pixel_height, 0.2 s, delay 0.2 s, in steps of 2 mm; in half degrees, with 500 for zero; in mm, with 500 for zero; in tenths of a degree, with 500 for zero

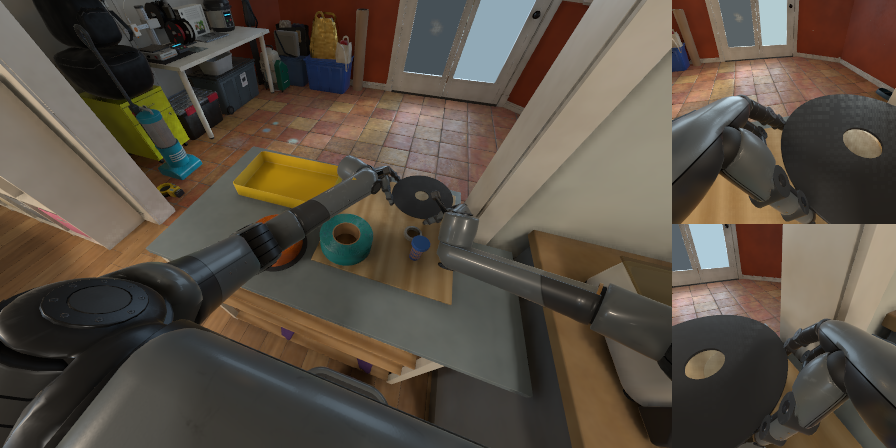R 338 549 469, -17 82 54, 93 -6 37, 59, tips 17 -6 123, 28 96 125, 6 44 75, -13 40 67. L 203 548 592, 58 80 -13, -29 5 -96, 64, tips 17 8 123, 29 -101 125, 6 -44 75, -13 -40 66. Base. Camera 1437, 0 78 62, 100 0 0

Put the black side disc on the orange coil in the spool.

R422216451499493501485t501503501i500497501m500500500r500500501 L375192451499495500497t501500500i499506501m500500500r500500500 B500500500
